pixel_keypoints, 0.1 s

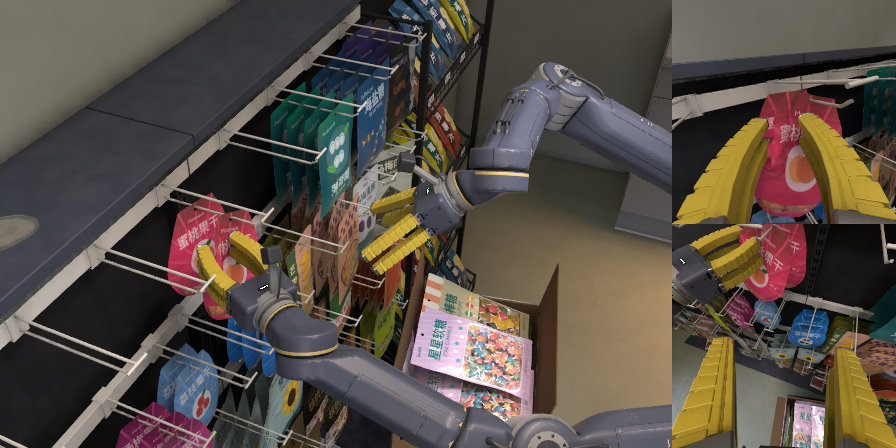R 60 25 1208, -78 45 44, 15 -54 83, 110. L -185 42 1157, -61 -56 57, 79 -35 50, 36. Camera 2135, -1 -78 -62

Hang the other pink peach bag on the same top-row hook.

R596472500 L427628494400547494371566496
